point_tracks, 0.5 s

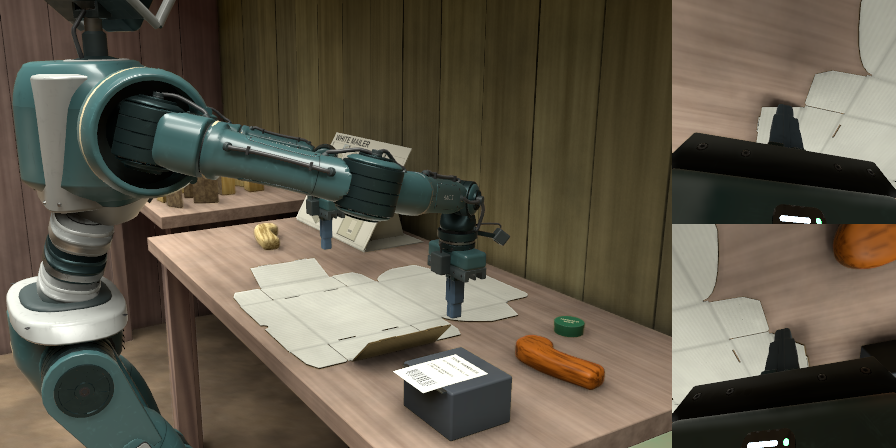R 213 156 1286, 0 97 25, 46 22 -86, 0. L -23 48 1718, 1 97 24, 46 21 -86, 0. Base. Camera 543, -1 -97 -25
0: (455.9, 245.6, 1.256)
1: (449.8, 307.5, 1.295)
2: (456.5, 311.1, 1.278)
10: (324.4, 194.1, 1.689)
11: (327.2, 243.9, 1.709)
12: (323.5, 241.9, 1.727)
base: (0.000, 0.000, 0.000)

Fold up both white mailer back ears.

0: (455.9, 246.0, 1.282)
1: (450.3, 306.6, 1.321)
2: (457.0, 310.2, 1.304)
10: (334.1, 198.1, 1.681)
11: (336.8, 248.0, 1.702)
12: (333.0, 246.0, 1.719)
